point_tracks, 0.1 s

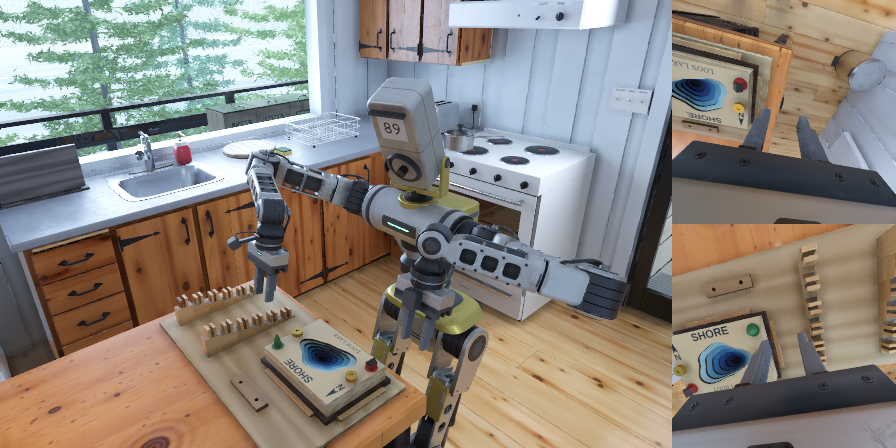R -176 168 1162, -13 95 29, -64 -30 71, 38. L 159 230 959, -13 95 29, 63 31 -71, 38. Base. Camera 802, -3 -91 -42
0: (267.4, 245.9, 1.128)
1: (269.3, 296.7, 1.142)
2: (256.8, 287.1, 1.183)
10: (425.0, 282.9, 0.924)
11: (425.0, 344.0, 0.939)
12: (403.5, 330.4, 0.980)
base: (0.000, 0.000, 0.000)

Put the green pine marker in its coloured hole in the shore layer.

0: (264.1, 236.2, 1.142)
1: (266.1, 286.4, 1.157)
2: (253.9, 277.3, 1.198)
10: (425.1, 282.8, 0.924)
11: (425.0, 344.0, 0.939)
12: (403.5, 330.3, 0.980)
